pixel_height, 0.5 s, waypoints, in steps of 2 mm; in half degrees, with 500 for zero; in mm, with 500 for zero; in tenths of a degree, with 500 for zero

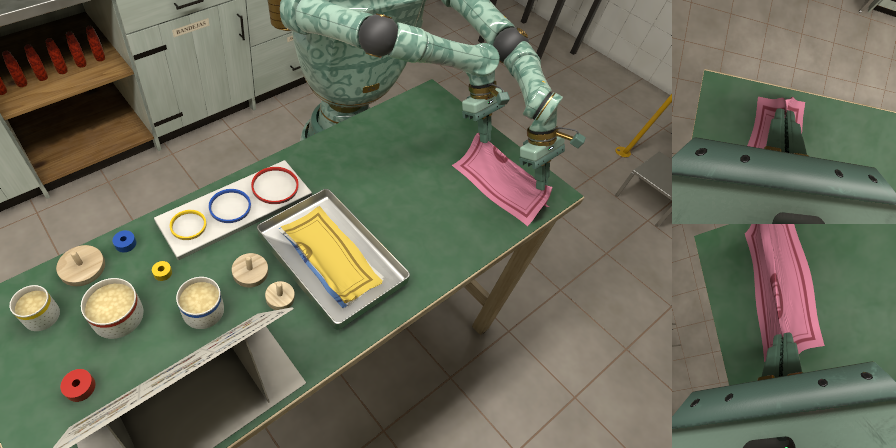R 454 970 1047, 25 91 -34, -80 0 -60, 2. L 569 966 880, 25 90 -35, -81 -1 -59, 2. Base. Camera 1905, 4 80 60, 100 -5 0

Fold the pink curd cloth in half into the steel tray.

R482115490500500500498 L539160491500500500498 B500500500
